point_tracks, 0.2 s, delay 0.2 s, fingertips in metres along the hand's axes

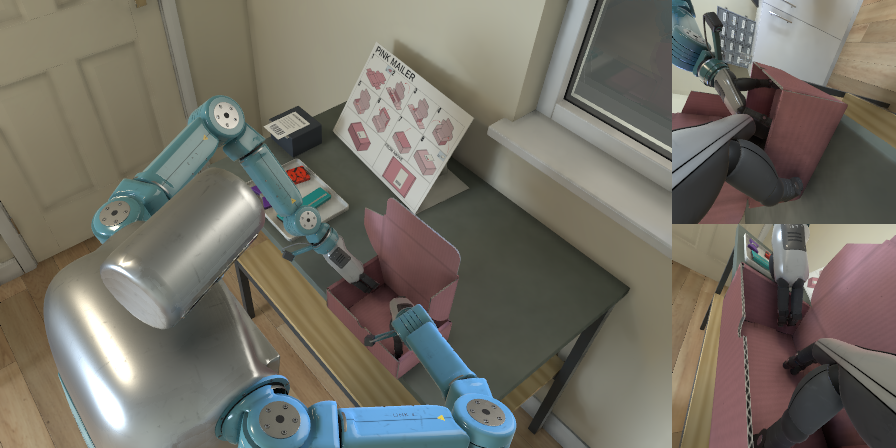R 138 245 1342, 1 66 75, 2 -75 66, 96, tips 16 -8 123, 21 102 125, 4 104 125. L 63 131 1420, 43 34 83, -61 -57 55, 29, tips 16 -29 124, 21 -75 125, 4 -71 125. Base. Camera 1173, 0 -67 -74
0: (400.2, 301.9, 1.252)
1: (397.4, 354.5, 1.304)
2: (395.1, 309.8, 1.380)
3 thumb: (0.016, -0.008, 0.123)
4 index: (0.021, 0.102, 0.125)
5 middle: (0.004, 0.104, 0.125)
10: (339.9, 263.3, 1.320)
11: (354.8, 271.4, 1.434)
12: (367.9, 284.1, 1.407)
13 thumb: (0.016, -0.029, 0.124)
14 index: (0.021, -0.075, 0.125)
15 middle: (0.004, -0.071, 0.125)
base: (0.000, 0.000, 0.000)

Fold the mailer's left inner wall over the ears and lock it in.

0: (400.0, 304.2, 1.256)
1: (397.0, 356.2, 1.308)
2: (394.9, 312.9, 1.383)
3 thumb: (0.017, -0.006, 0.123)
4 index: (0.021, 0.103, 0.125)
5 middle: (0.004, 0.102, 0.127)
10: (340.3, 261.7, 1.323)
11: (358.0, 272.7, 1.430)
12: (365.1, 279.6, 1.416)
13 thumb: (0.016, -0.036, 0.122)
14 index: (0.021, -0.067, 0.124)
15 middle: (0.004, -0.066, 0.124)
